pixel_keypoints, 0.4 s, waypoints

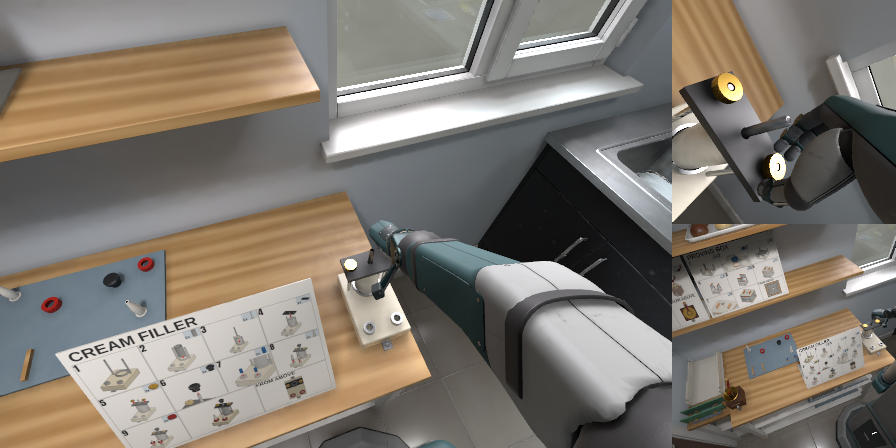R 120 64 704, 27 44 86, -46 -73 51, 34, tips 15 22 124, 21 71 126, 4 71 125. Base. Head 72 54. Camera 787, 0 -58 -81

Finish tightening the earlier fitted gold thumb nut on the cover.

R543507501556552505546530497t500508500i500494500m500493500 B500500500 E499500
